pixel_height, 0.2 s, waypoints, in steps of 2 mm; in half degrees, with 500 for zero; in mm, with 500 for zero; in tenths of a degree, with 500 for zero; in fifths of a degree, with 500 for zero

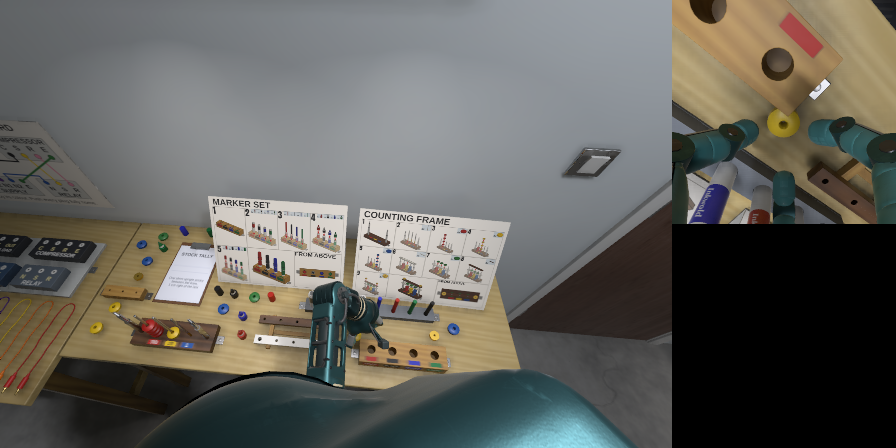R 59 841 277, 0 100 0, -99 0 -10, 45, tips 0 -31 152, 26 15 153, -27 15 152. Base. Head -35 52. Camera 1687, 0 79 62, 100 0 0

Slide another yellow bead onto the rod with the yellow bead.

R355329417500499500501t500500500i500500500m500500500 B500500499 E500500
